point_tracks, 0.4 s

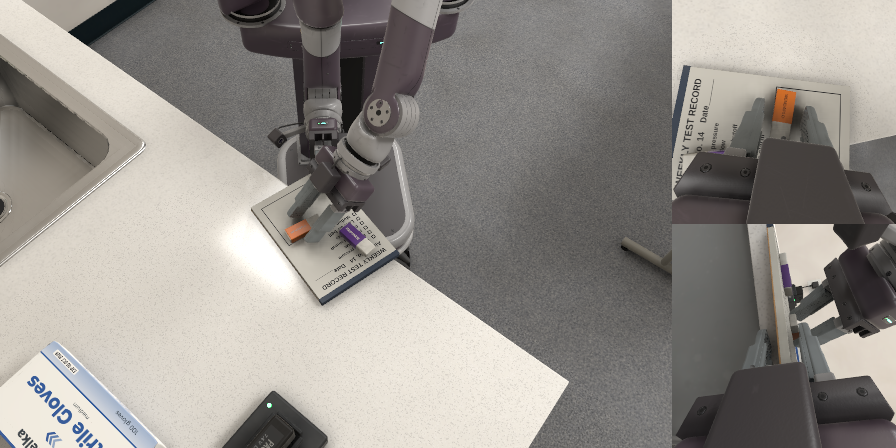R -19 -56 998, 3 86 -51, -1 -51 -86, 34. L -47 -2 938, -56 69 46, -52 -73 45, 44. Camera 1739, -1 -52 -86
0: (322.4, 134.8, 1.060)
1: (324.0, 198.9, 1.022)
2: (323.2, 181.0, 0.975)
10: (348.3, 166.5, 0.882)
11: (295.1, 207.4, 0.952)
12: (315.4, 236.7, 0.923)

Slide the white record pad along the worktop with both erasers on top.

0: (313.3, 123.8, 1.073)
1: (314.5, 186.8, 1.035)
2: (313.3, 168.6, 0.988)
10: (334.0, 183.1, 0.874)
11: (281.9, 223.2, 0.945)
12: (301.8, 253.1, 0.916)
